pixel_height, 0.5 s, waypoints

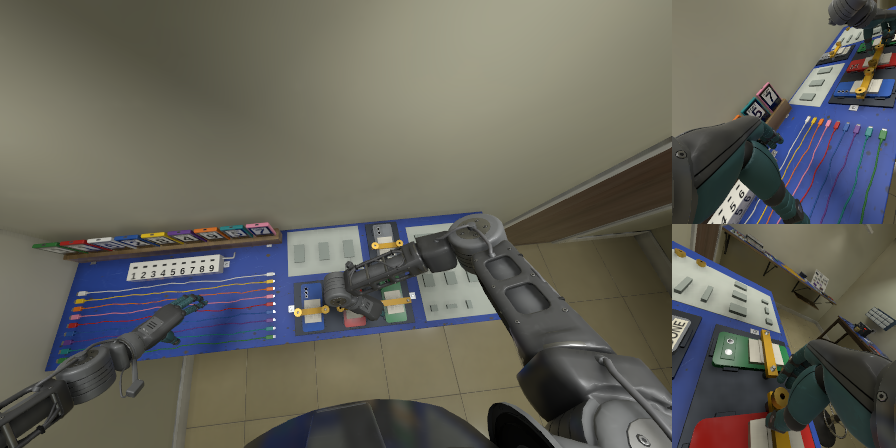R 113 820 19, 5 100 -2, 90 -5 -44, 43, tips 17 13 125, 23 71 126, 7 71 125, -10 40 66. L -423 708 -27, 0 100 0, -44 0 -90, 96, tips 15 12 123, 21 -106 124, 4 -106 125, -13 -107 122. Base. Head -9 69. Camera 863, 0 93 36, 100 0 0

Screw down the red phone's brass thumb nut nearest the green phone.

R367304041503500505488t498510499i500496500m500498500r500500500 L189320156 B500500500 E499500
